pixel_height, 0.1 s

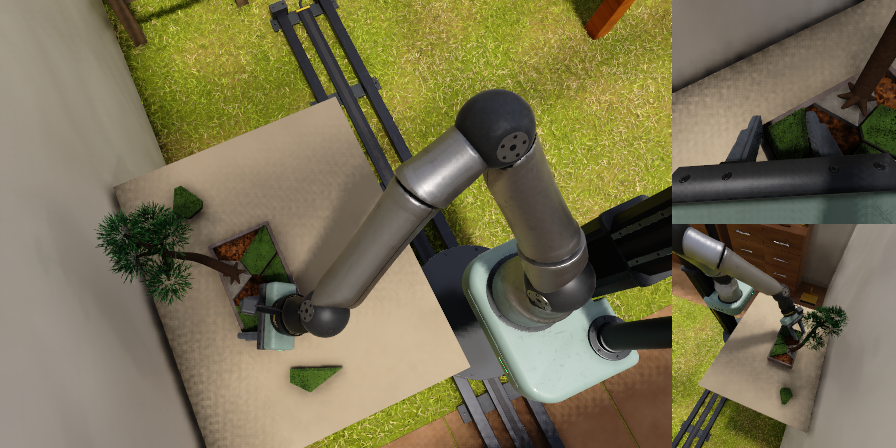R -167 967 77, -67 74 1, 1 0 100, 48. Base. Camera 1041, 0 97 26, 100 0 0

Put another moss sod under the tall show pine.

R246319070500500500496 B500500500
